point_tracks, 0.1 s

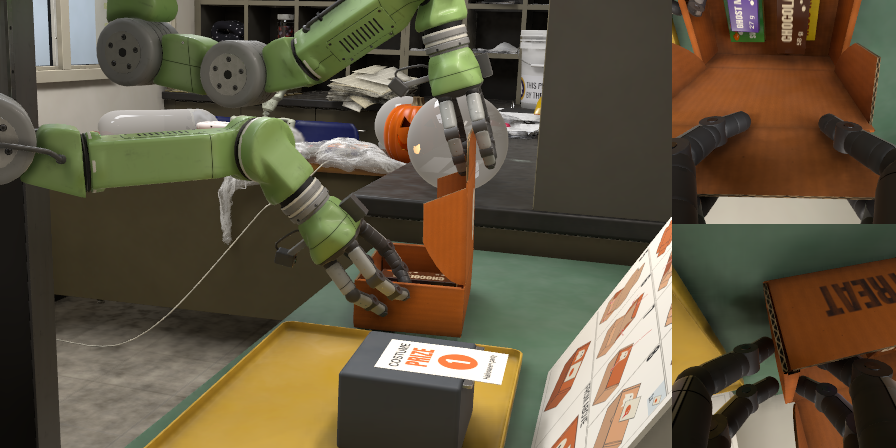R 71 90 1080, 67 72 18, 20 -41 89, 12, tips 18 -14 147, 18 14 146, -18 15 147, -18 -12 147. L 193 -90 1148, 27 95 14, 21 -20 96, 53, tips 18 34 147, 18 -34 147, -18 -35 146, -18 35 146. Base. Camera 369, 3 -98 -22
0: (327.6, 225.2, 1.058)
1: (387.8, 298.7, 1.065)
2: (391.5, 286.6, 1.094)
3: (0.018, -0.014, 0.147)
4: (0.018, 0.014, 0.146)
5: (-0.018, 0.015, 0.147)
6: (-0.018, -0.012, 0.147)
10: (453.3, 71.7, 1.131)
11: (476.6, 153.9, 1.183)
12: (474.2, 160.7, 1.114)
13: (0.018, 0.034, 0.147)
14: (0.018, -0.034, 0.147)
15: (-0.018, -0.035, 0.146)
16: (-0.018, 0.035, 0.146)
base: (0.000, 0.000, 0.000)

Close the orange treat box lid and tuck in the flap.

0: (327.1, 224.9, 1.058)
1: (387.5, 297.7, 1.067)
2: (390.9, 286.6, 1.093)
3: (0.019, -0.015, 0.147)
4: (0.018, 0.010, 0.146)
5: (-0.018, 0.017, 0.146)
6: (-0.018, -0.007, 0.147)
10: (433.2, 78.3, 1.139)
11: (474.0, 153.3, 1.185)
12: (471.4, 160.2, 1.115)
14: (0.018, -0.034, 0.146)
